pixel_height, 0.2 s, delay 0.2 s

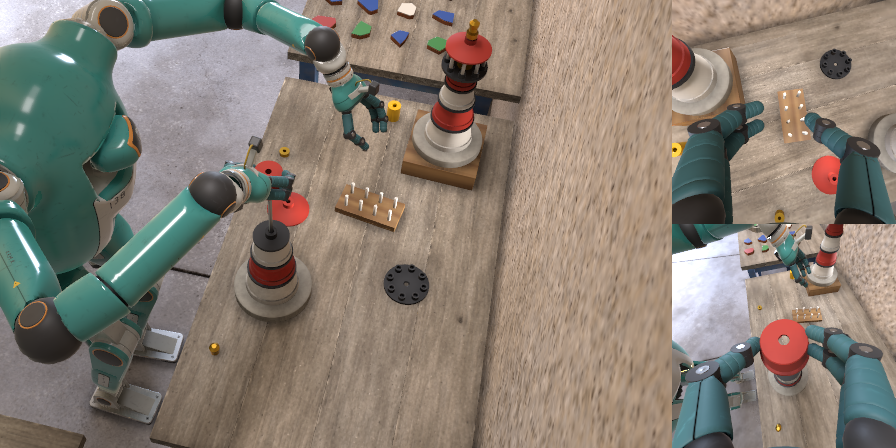R -74 1095 877, 29 65 70, 92 1 -39, 48, tips 0 -33 145, 12 31 146, -12 33 147. L 135 1288 1152, 48 82 -30, -53 0 -85, 45, tips 0 32 146, 12 -30 147, -12 -30 147. Base. Camera 1504, 4 82 58, 100 -4 0

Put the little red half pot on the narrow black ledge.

R266181389500500500485t500514497i500492498m500488498 L370134216500500500505t500502500i500497500m500497500 B500500500
